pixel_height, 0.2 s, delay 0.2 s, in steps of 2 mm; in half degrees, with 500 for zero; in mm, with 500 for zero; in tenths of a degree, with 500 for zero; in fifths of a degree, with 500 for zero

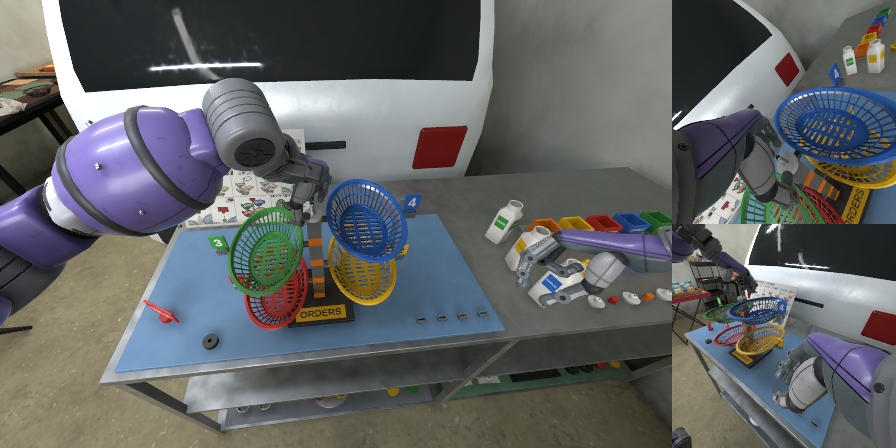R 302 332 208, -45 87 -22, -44 0 90, 17, tips 15 31 124, 24 63 125, 6 63 125, -10 40 66. L -42 304 352, -1 100 1, -41 0 -91, 26, tips 16 -19 107, 16 -75 108, 6 -44 78, -10 -40 66. Base. Head -6 44. Camera 1387, 0 69 72, 100 0 0

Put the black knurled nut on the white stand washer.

R536288527500500500499t500500500m500500500r500500500 L311200554500500500499t500500500i500500500m500500498r500500500 B500500500 E499500
